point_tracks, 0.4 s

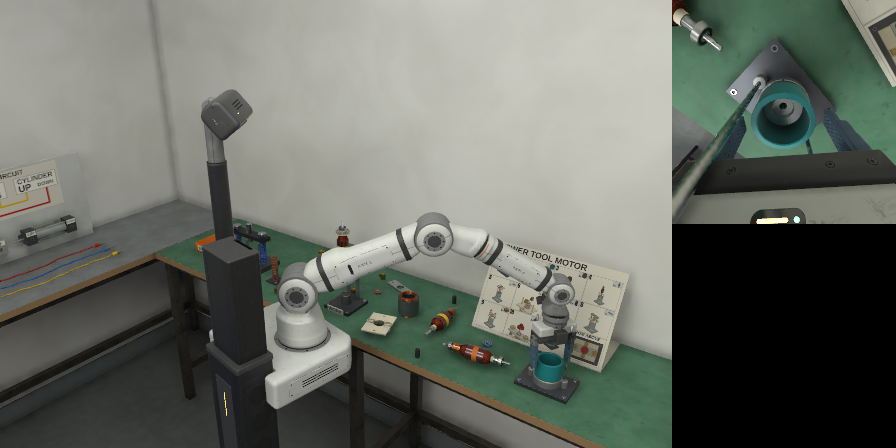R 605 382 1684, 3 93 38, 98 -11 18, 94. Base. Camera 1899, -3 -92 -38
0: (553.7, 321.5, 1.639)
1: (530.8, 361.3, 1.674)
2: (567.5, 355.2, 1.695)
base: (0.000, 0.000, 0.000)

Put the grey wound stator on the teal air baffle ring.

0: (557.1, 295.0, 1.608)
1: (533.6, 336.2, 1.642)
2: (571.1, 330.2, 1.663)
